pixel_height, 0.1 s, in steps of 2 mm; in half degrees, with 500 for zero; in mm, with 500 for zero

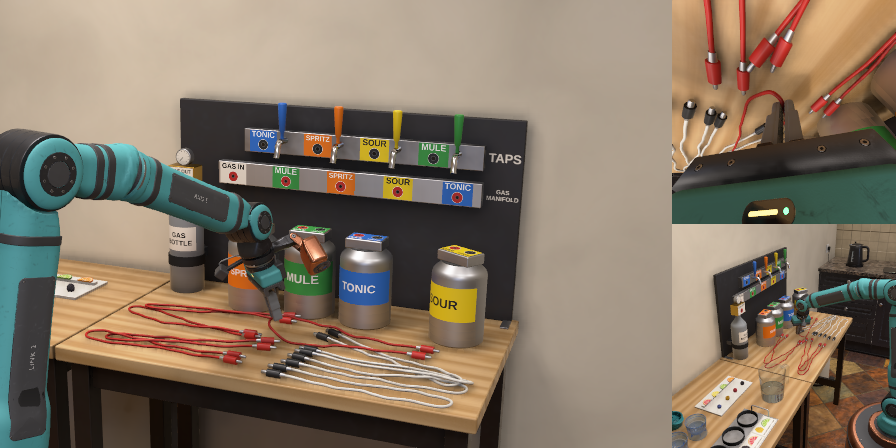R -115 662 1830, 26 95 16, -42 -4 91, 5. Camera 1493, 1 24 97, 100 -3 0

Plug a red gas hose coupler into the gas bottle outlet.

R272324402498500494495
